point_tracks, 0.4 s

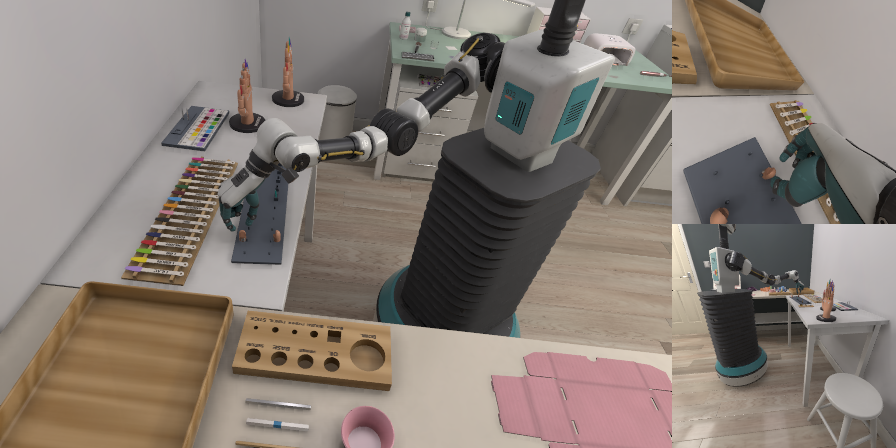R -225 -1 990, -8 74 67, -85 30 -44, 13, tips 15 27 124, 15 67 126, 6 43 74, -10 40 66, -21 39 60. Base. Camera 1516, 8 -74 -66
0: (235.8, 181.5, 0.910)
1: (246.2, 220.6, 0.997)
2: (233.0, 224.8, 0.983)
3: (0.015, 0.027, 0.124)
4: (0.015, 0.067, 0.126)
5: (0.006, 0.043, 0.074)
6: (-0.010, 0.040, 0.066)
7: (-0.021, 0.039, 0.060)
base: (0.000, 0.000, 0.000)

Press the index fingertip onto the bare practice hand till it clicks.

0: (237.2, 190.6, 0.928)
1: (247.4, 228.1, 1.015)
2: (234.5, 232.4, 1.000)
3: (0.015, 0.027, 0.125)
7: (-0.021, 0.040, 0.059)
